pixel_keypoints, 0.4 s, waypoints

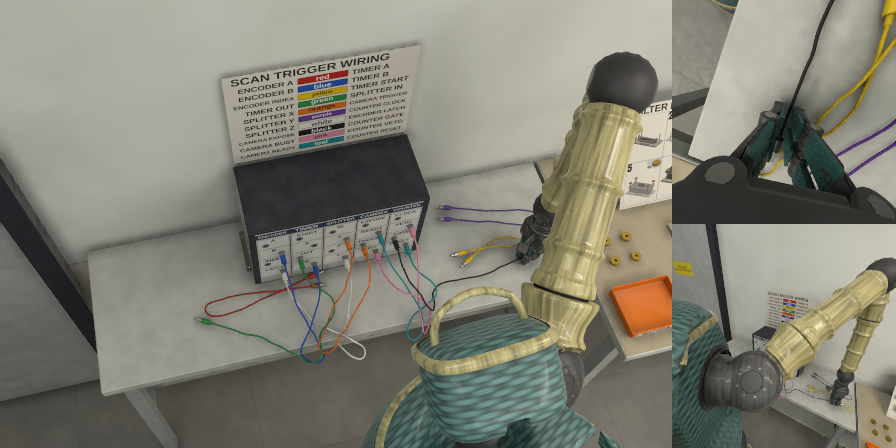R 499 77 1932, -1 49 87, -46 -78 43, 11. Base. Camera 1729, 3 -49 -87

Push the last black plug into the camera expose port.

R703485453693526456689515454 B500500500
